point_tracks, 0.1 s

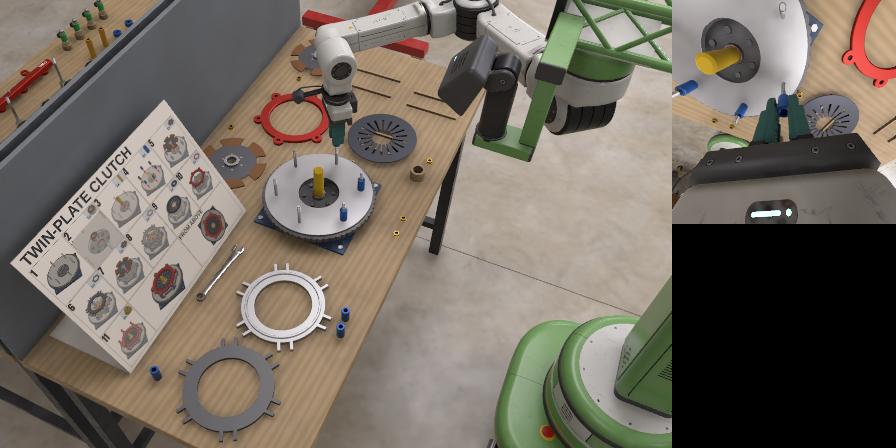R 2 -213 1575, 0 62 79, -27 -76 59, 17. Base. Camera 1250, 0 -62 -79
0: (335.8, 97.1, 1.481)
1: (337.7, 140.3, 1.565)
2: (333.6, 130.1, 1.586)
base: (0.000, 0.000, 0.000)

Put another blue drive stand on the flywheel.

0: (336.2, 100.6, 1.488)
1: (337.1, 141.0, 1.576)
2: (334.9, 135.4, 1.588)
